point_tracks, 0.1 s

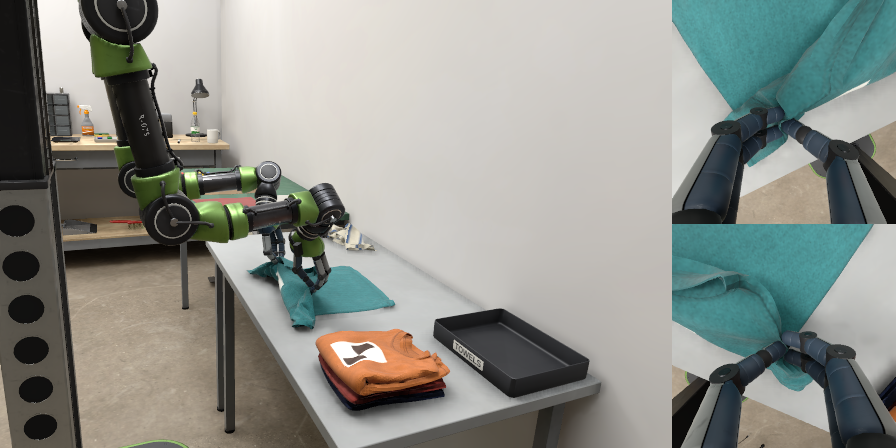R -57 152 1285, 13 91 39, 86 9 -50, 0, tips 0 -7 143, 12 6 145, -12 7 145. L -172 100 1459, 17 94 29, -23 32 -92, 0, tips 0 6 143, 12 -7 145, -12 -7 145. Base. Camera 1372, 5 -96 -27
0: (305.2, 240.8, 1.238)
1: (309.1, 283.0, 1.290)
2: (315.8, 284.1, 1.280)
3: (0.000, -0.007, 0.143)
4: (0.012, 0.006, 0.145)
5: (-0.012, 0.007, 0.145)
10: (266.0, 218.3, 1.425)
11: (273.7, 259.3, 1.450)
12: (276.1, 256.6, 1.468)
13: (0.000, 0.006, 0.143)
14: (0.012, -0.007, 0.145)
15: (-0.012, -0.007, 0.145)
base: (0.000, 0.000, 0.000)

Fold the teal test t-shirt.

0: (301.8, 230.0, 1.225)
1: (310.9, 271.4, 1.281)
2: (317.6, 271.9, 1.271)
3: (0.000, 0.000, 0.140)
4: (0.012, 0.001, 0.143)
5: (-0.012, 0.002, 0.143)
10: (262.5, 212.2, 1.427)
11: (273.8, 252.1, 1.456)
12: (276.2, 249.1, 1.474)
13: (0.000, -0.001, 0.140)
14: (0.012, -0.002, 0.143)
15: (-0.012, -0.002, 0.143)
